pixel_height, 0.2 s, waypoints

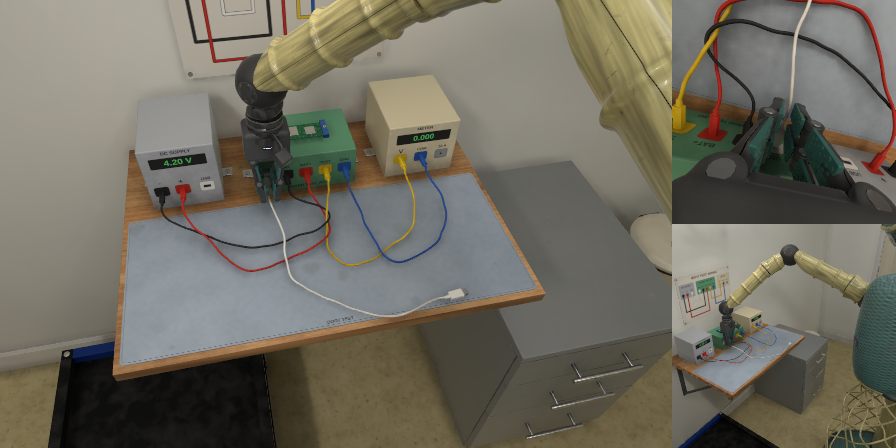R -123 694 709, -4 100 -3, -97 -5 -22, 13. Camera 755, 1 75 66, 100 -1 0

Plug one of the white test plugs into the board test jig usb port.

R268183060502501500487
